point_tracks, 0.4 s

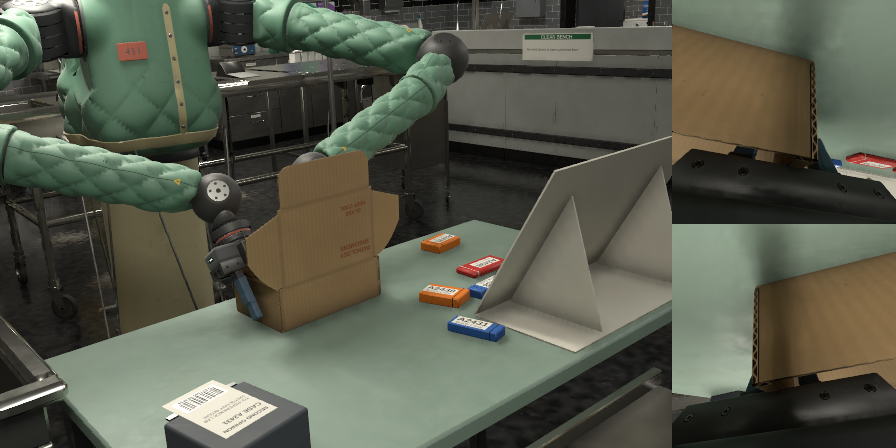R -119 142 1228, 42 89 -18, 76 -23 61, 26. L 41 95 1351, 40 89 -19, 77 -22 59, 49. Base. Camera 504, -6 -96 -28
0: (235.4, 243.5, 1.250)
1: (252.0, 312.1, 1.214)
2: (274.7, 303.8, 1.242)
10: (330.9, 216.1, 1.374)
11: (371.3, 269.6, 1.371)
12: (342.8, 279.6, 1.330)
base: (0.000, 0.000, 0.000)

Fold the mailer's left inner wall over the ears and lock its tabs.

0: (236.0, 223.7, 1.241)
1: (253.7, 291.2, 1.200)
2: (276.7, 283.4, 1.228)
10: (330.1, 198.0, 1.366)
11: (373.5, 249.8, 1.361)
12: (344.0, 260.1, 1.318)
